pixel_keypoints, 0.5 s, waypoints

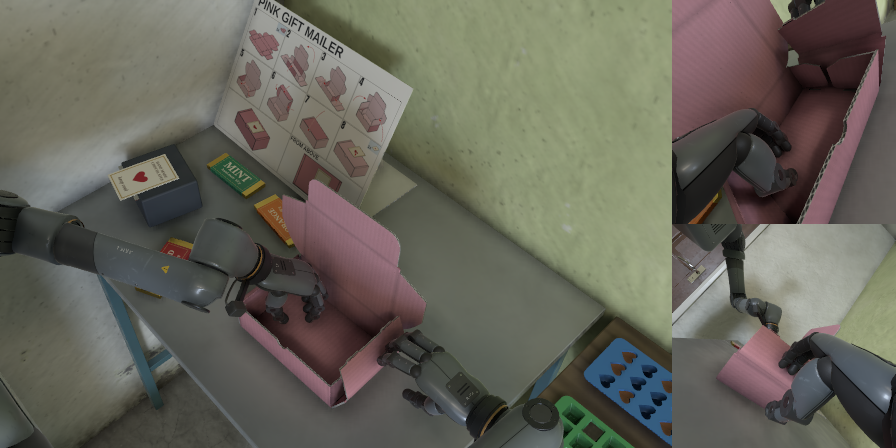R 95 226 1064, -51 5 86, -47 -85 -23, 53, tips 17 12 124, 27 81 125, 6 81 124, -16 81 121. L -66 152 1201, 0 66 75, -97 19 -18, 26, tips 16 -25 123, 25 -67 124, 6 -68 124, -15 -70 121. Base. Camera 1024, 0 -66 -75

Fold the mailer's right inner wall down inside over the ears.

R583697523545711520525657522t500500500i500500500m500500500r500500500 L457579513446647511469640511t501497500i500500501m500500501r500500500 B500500500
